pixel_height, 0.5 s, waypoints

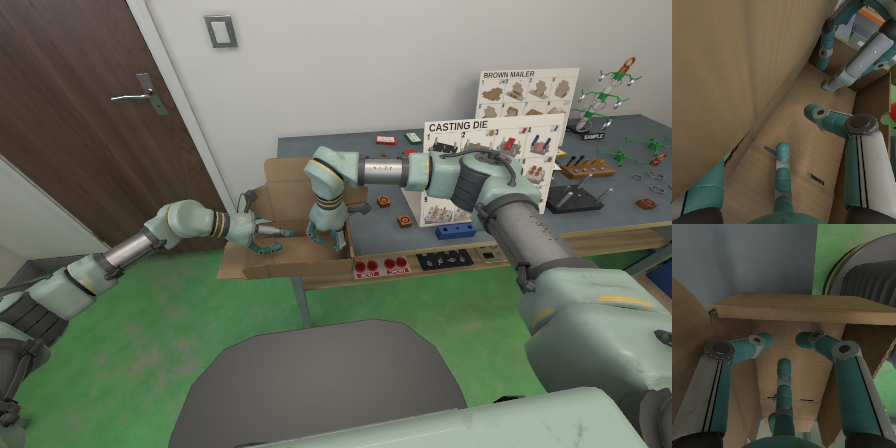R -16 518 407, 0 100 5, -41 4 -91, 31, tips 0 -23 147, 21 12 147, -21 12 147. L -150 516 424, 76 57 30, 64 -61 -46, 56, tips 0 34 147, 29 -19 146, -33 -21 147. Base. Head -8 48. Camera 561, 0 74 67, 100 0 0

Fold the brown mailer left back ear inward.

R329246009498500500501t500499500i500500500m499500500 L280234042501501502521t500500500i501505500m477476498 B500500500
